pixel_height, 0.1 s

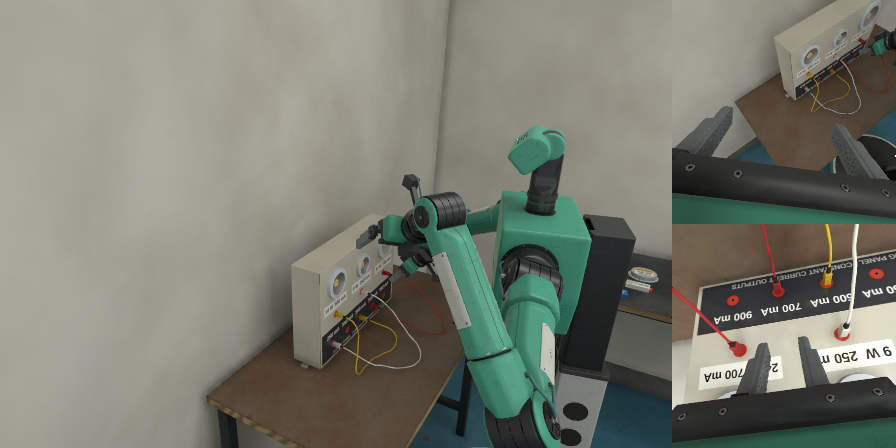R 222 837 1549, -56 75 35, -53 0 -85, 32. L 110 433 937, -36 63 69, 93 25 27, 110. Camera 1048, 0 38 93, 100 -1 0

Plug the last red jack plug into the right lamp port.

R393282208503500505500 L385245615500500500500
